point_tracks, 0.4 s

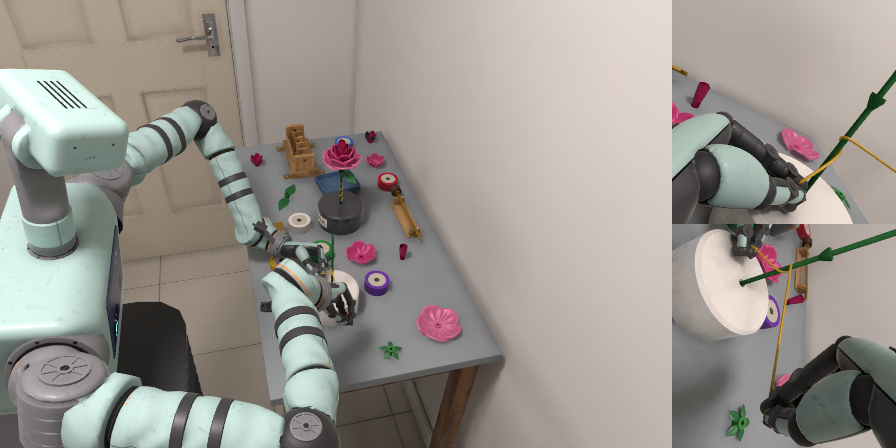R 18 187 1041, 37 80 47, 43 -60 68, 0, tips 13 39 103, 18 43 106, 3 39 105. L -36 114 1190, 39 75 -54, -92 26 -30, 0, tips 12 -39 105, 18 -43 106, 4 -37 105. Base. Camera 1754, 1 -75 -67
0: (321.0, 272.3, 0.984)
1: (342.2, 322.9, 1.034)
2: (346.5, 315.5, 1.048)
3: (0.013, 0.039, 0.103)
4: (0.018, 0.043, 0.106)
5: (0.003, 0.039, 0.105)
10: (300.0, 233.4, 1.255)
11: (314.8, 275.6, 1.187)
12: (323.2, 273.0, 1.193)
13: (0.012, -0.039, 0.105)
14: (0.018, -0.043, 0.106)
15: (0.004, -0.037, 0.105)
base: (0.000, 0.000, 0.000)

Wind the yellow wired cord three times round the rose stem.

0: (321.9, 273.1, 0.982)
1: (343.5, 323.8, 1.032)
2: (347.8, 316.4, 1.045)
3: (0.014, 0.045, 0.100)
4: (0.017, 0.033, 0.102)
5: (0.004, 0.037, 0.103)
10: (300.0, 233.5, 1.255)
11: (314.8, 275.7, 1.187)
12: (323.1, 273.1, 1.193)
13: (0.014, -0.050, 0.101)
14: (0.017, -0.032, 0.102)
15: (0.004, -0.034, 0.103)
